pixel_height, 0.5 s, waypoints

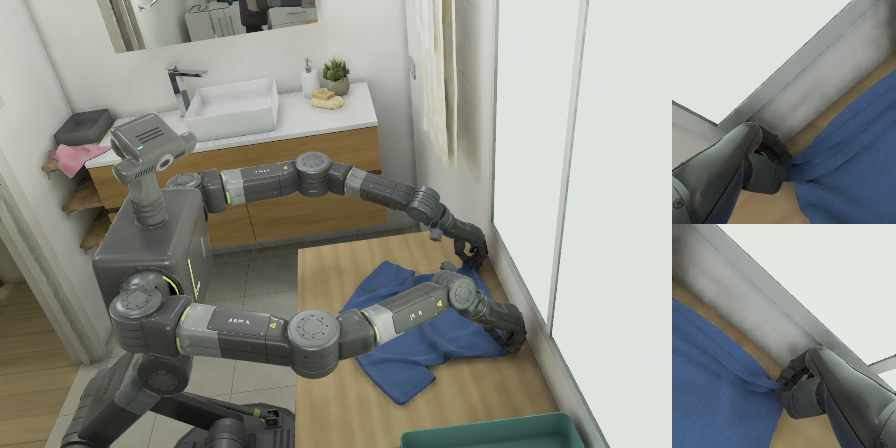R 241 934 867, 5 100 1, 99 -5 13, 1, tips 16 43 122, 21 60 126, 4 58 126, -12 52 122, -28 54 109. L 228 934 1143, 5 100 0, -100 5 4, 0, tips 17 -48 121, 21 -60 125, 4 -54 123, -12 -54 122, -28 -55 109. Base. Camera 961, -8 55 83, 99 14 0

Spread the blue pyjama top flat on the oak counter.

R501340027500500497519t498487503i500502500m500504500r500510500l500510500 L470262029500500497522t498518503i500497500m500491502r500490500l500490500 B500500500
